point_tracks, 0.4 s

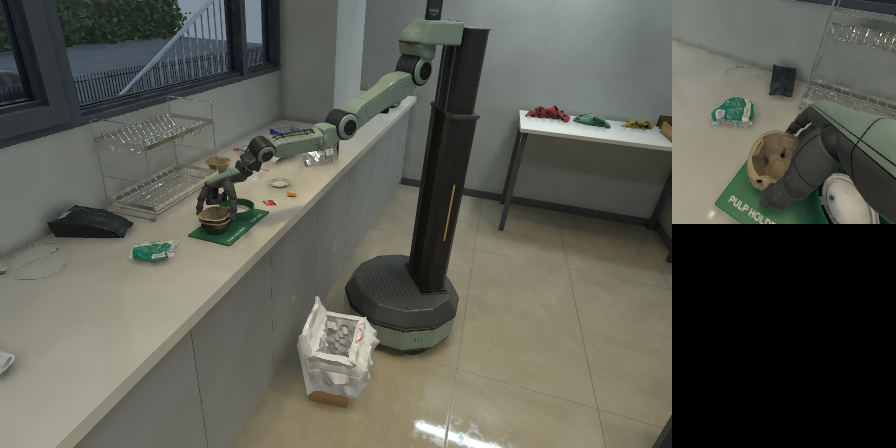R -399 -36 1434, -14 99 5, -97 -14 18, 69, tips 20 -4 148, 20 116 150, 8 52 83, -14 50 73. Base. Camera 1534, 4 -88 -47
0: (219.4, 176.2, 1.428)
1: (227.3, 214.1, 1.426)
2: (202.6, 210.3, 1.442)
3: (0.020, -0.004, 0.148)
4: (0.020, 0.116, 0.150)
5: (0.008, 0.052, 0.083)
6: (-0.014, 0.050, 0.073)
base: (0.000, 0.000, 0.000)

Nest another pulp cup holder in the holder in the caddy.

0: (219.4, 176.3, 1.428)
1: (227.7, 214.2, 1.425)
2: (202.2, 210.3, 1.442)
3: (0.020, -0.006, 0.148)
4: (0.020, 0.118, 0.150)
